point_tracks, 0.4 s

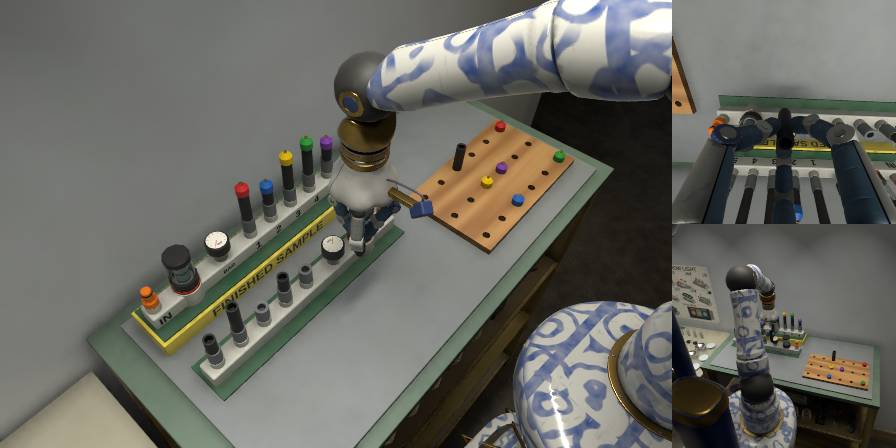R 35 11 792, 0 63 77, -94 27 -21, 12, tips 0 -12 146, 13 7 146, -12 7 146. Base. Camera 770, -1 -64 -77
0: (362.9, 171.7, 0.699)
1: (370.1, 227.8, 0.796)
2: (349.5, 233.7, 0.789)
3: (0.000, -0.012, 0.146)
4: (0.013, 0.007, 0.146)
5: (-0.012, 0.007, 0.146)
base: (0.000, 0.000, 0.000)

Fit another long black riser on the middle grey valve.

0: (302.3, 203.6, 0.645)
1: (313.4, 260.9, 0.741)
2: (299.2, 265.3, 0.736)
3: (0.000, 0.001, 0.138)
4: (-0.006, -0.004, 0.134)
5: (0.006, -0.003, 0.134)
